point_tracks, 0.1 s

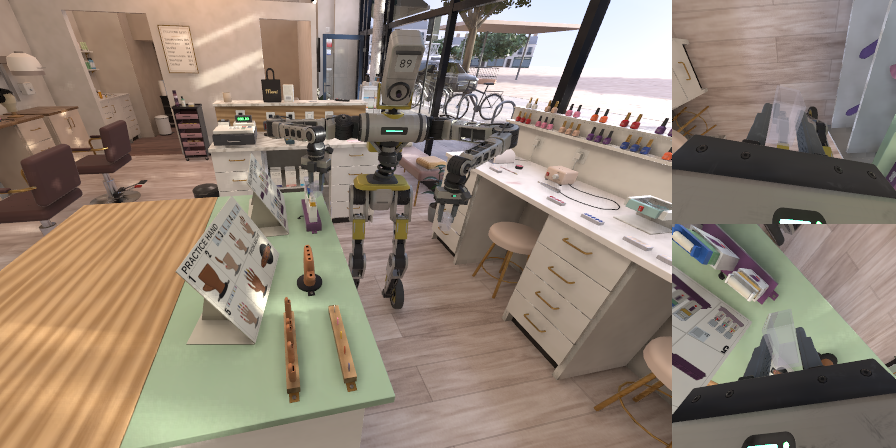R -80 -153 1149, -2 86 51, 91 23 -34, 33. L 416 -19 1063, -2 86 51, -100 -6 7, 33. Base. Camera 696, 2 -86 -51
0: (315.1, 157.0, 1.088)
1: (309.7, 184.5, 1.158)
2: (321.3, 186.8, 1.140)
10: (451.9, 188.7, 1.002)
11: (437.4, 217.4, 1.065)
12: (451.8, 218.3, 1.061)
base: (0.000, 0.000, 0.000)

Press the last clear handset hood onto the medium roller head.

0: (314.8, 156.9, 1.089)
1: (310.6, 184.7, 1.157)
2: (320.0, 186.5, 1.142)
10: (451.7, 188.5, 1.002)
11: (441.7, 217.6, 1.063)
12: (447.2, 217.9, 1.062)
base: (0.002, 0.000, -0.051)
